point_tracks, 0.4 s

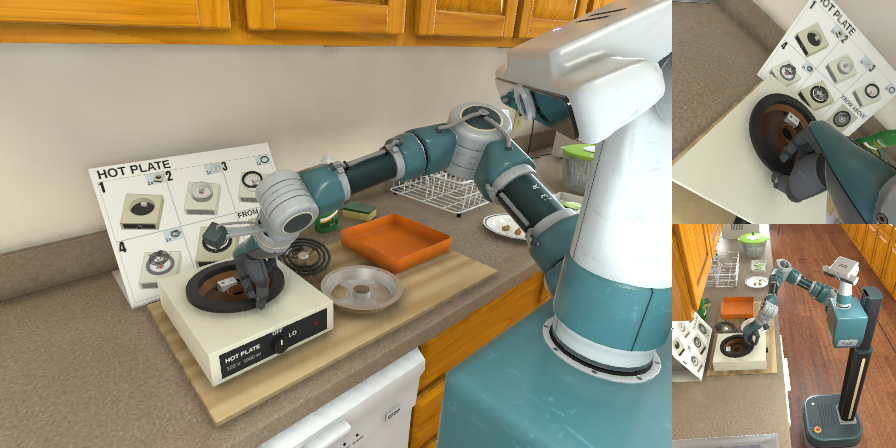R -139 128 700, 3 93 36, -62 -27 74, 7, tips 15 31 124, 16 60 125, 7 44 68, -10 40 59, -21 39 54. Base. Camera 493, 0 -92 -40
0: (247.1, 233.0, 0.656)
1: (258.4, 300.0, 0.690)
2: (251.0, 293.8, 0.710)
3: (0.015, 0.031, 0.124)
4: (0.016, 0.060, 0.125)
5: (0.007, 0.044, 0.068)
6: (-0.010, 0.040, 0.059)
7: (-0.021, 0.039, 0.054)
base: (0.000, 0.000, 0.000)

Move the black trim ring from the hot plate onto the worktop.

0: (230.0, 224.3, 0.628)
1: (241.1, 292.6, 0.668)
2: (234.9, 287.9, 0.682)
3: (0.017, 0.050, 0.117)
4: (0.018, 0.043, 0.118)
5: (0.007, 0.044, 0.063)
6: (-0.010, 0.041, 0.057)
7: (-0.021, 0.040, 0.052)
